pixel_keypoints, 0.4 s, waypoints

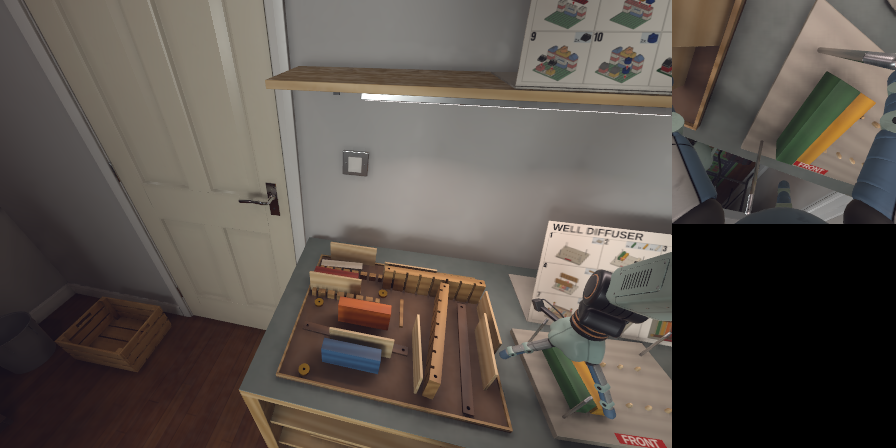R 506 328 628, 3 80 60, 99 6 -13, 142, tips 0 -112 126, 94 55 130, -94 54 130. Base. Camera 1573, 0 -80 -60

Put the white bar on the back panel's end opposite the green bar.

R746658478680695480758709480t500500500i500500500m500500500 B500500500
